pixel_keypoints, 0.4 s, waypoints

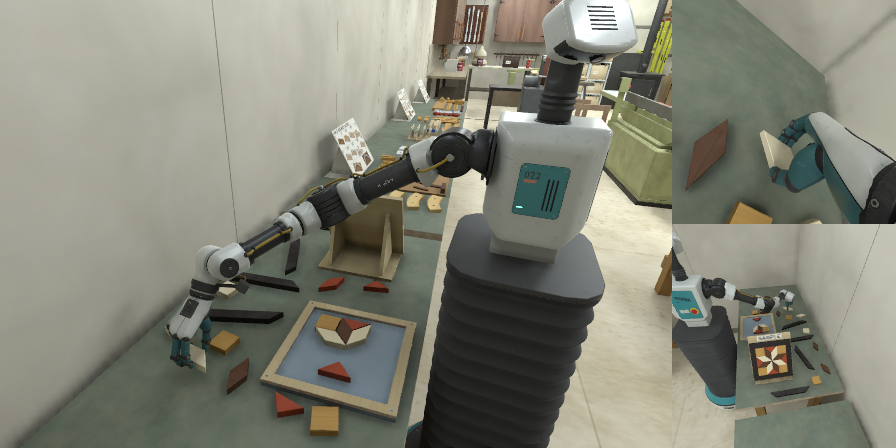R -328 307 938, -2 90 44, -46 38 -81, 36, tips 15 22 124, 23 72 126, 7 73 125, -10 41 57, -21 41 52. Base. Camera 745, 1 -90 -43

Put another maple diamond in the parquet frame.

R369619485382675478367688495t501513497i499492499m500493498r499501499l500500500 B500500500
